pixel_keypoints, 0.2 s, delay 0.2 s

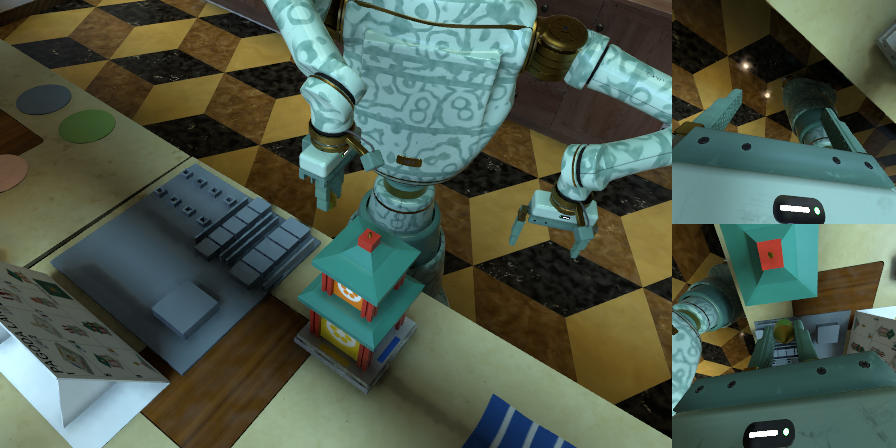R -11 -46 895, -4 68 73, -52 61 -59, 27. L 414 41 1054, -5 66 75, -97 -20 11, 110. Base. Camera 1009, 5 -67 -74

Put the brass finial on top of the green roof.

R494374500492452492492464508 L728467500
